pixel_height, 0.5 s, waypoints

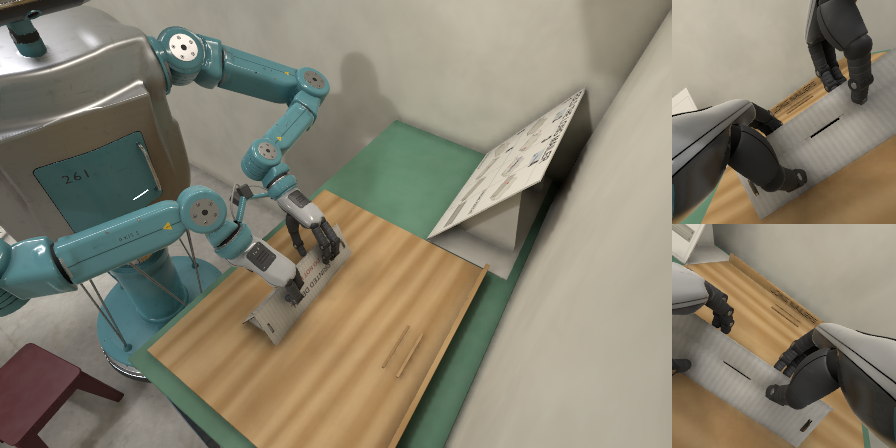R -71 604 395, 10 98 15, 84 -1 -54, 22, tips 15 27 124, 21 63 125, 4 65 125. L -20 625 494, 21 91 -35, -78 37 51, 52, tips 15 -16 124, 21 -83 125, 4 -83 126. Camera 673, 3 73 68, 100 -4 0

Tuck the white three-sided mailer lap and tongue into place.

R282279096500500500528t500487500i500516500m500514500 L316237096511499516518t500511500i500493500m500494500
